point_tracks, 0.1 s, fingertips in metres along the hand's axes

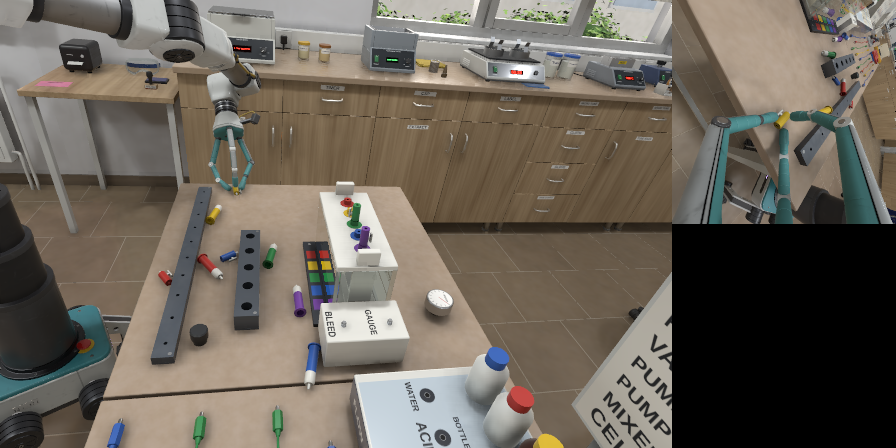R -264 -101 1021, 17 96 -24, -68 -6 -73, 21, tips 0 -17 199, 15 8 200, -15 8 199. Base. Camera 526, 10 -83 -55
0: (229.0, 142.5, 1.050)
1: (240.7, 185.3, 1.036)
2: (226.9, 183.2, 1.006)
3 thumb: (0.000, -0.017, 0.199)
4 index: (0.015, 0.008, 0.200)
5 middle: (-0.015, 0.008, 0.199)
base: (0.000, 0.000, 0.000)

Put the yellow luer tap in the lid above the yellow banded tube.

0: (229.2, 143.8, 1.052)
1: (241.0, 186.6, 1.039)
2: (227.1, 184.6, 1.008)
3 thumb: (0.000, -0.017, 0.200)
